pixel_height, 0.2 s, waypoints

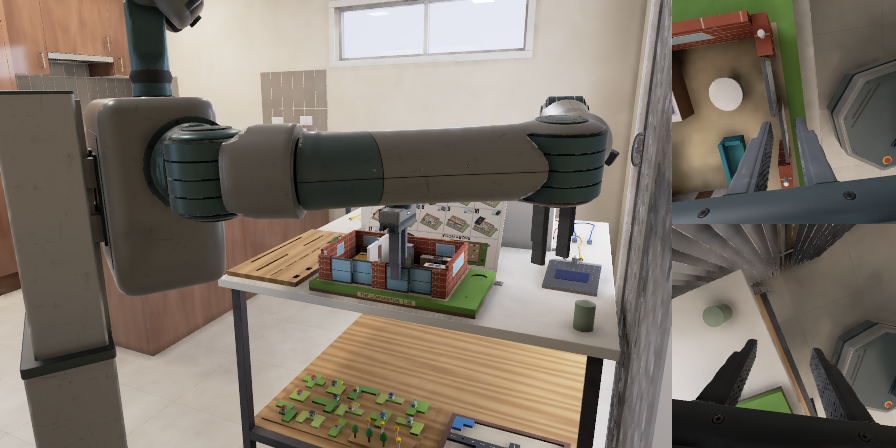R 405 301 911, 0 100 0, -84 0 -55, 66. L 143 418 1150, 0 100 0, -45 0 -89, 28. Base. Camera 478, 0 25 97, 100 2 0

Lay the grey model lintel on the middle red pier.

R550253178500500500500 L396269067 B500500500
